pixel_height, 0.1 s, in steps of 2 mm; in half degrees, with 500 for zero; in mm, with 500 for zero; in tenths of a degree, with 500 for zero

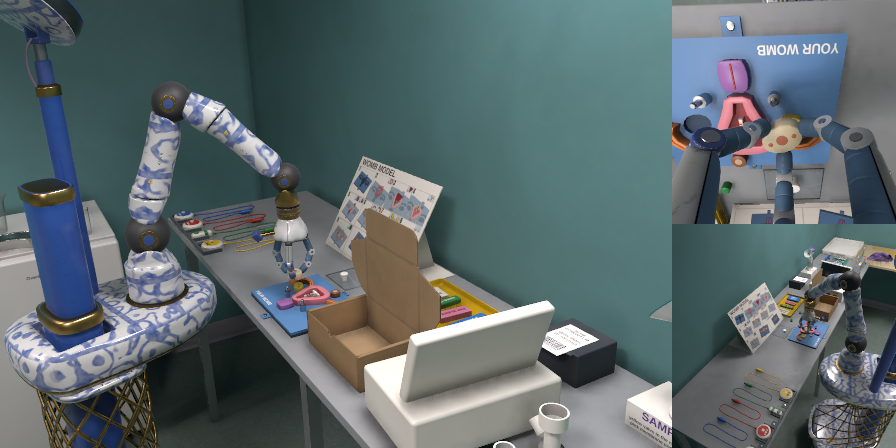R -148 688 1572, 0 100 1, 8 -1 100, 32, tips 0 -23 146, 22 12 146, -20 12 146. Base. Camera 1657, -2 34 94, 100 5 0

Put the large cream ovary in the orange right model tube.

R303275485499503500485t500508497i490495496m511494495 B500500500
